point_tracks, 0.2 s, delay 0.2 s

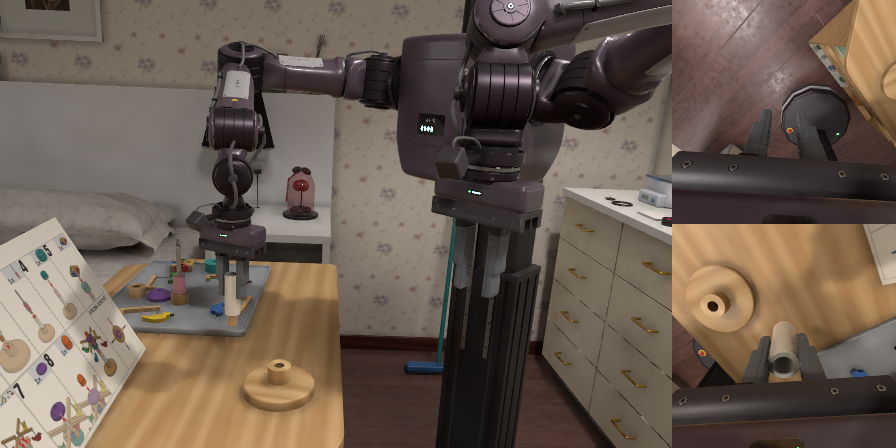R -185 117 963, -5 97 25, -91 -14 39, 27. L 161 66 617, -4 97 25, -69 -21 69, 26. Base. Camera 520, 4 -97 -25
0: (231.5, 223.8, 0.932)
1: (242.6, 291.1, 0.953)
2: (220.8, 286.0, 0.972)
10: (487.5, 177.0, 0.587)
11: (458.4, 274.6, 0.633)
12: (493.4, 286.0, 0.601)
base: (0.000, 0.000, 0.000)

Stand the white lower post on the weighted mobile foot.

0: (262.4, 233.5, 0.868)
1: (267.5, 303.4, 0.896)
2: (256.1, 302.0, 0.900)
10: (488.0, 177.1, 0.586)
11: (458.9, 274.8, 0.633)
12: (494.0, 286.3, 0.601)
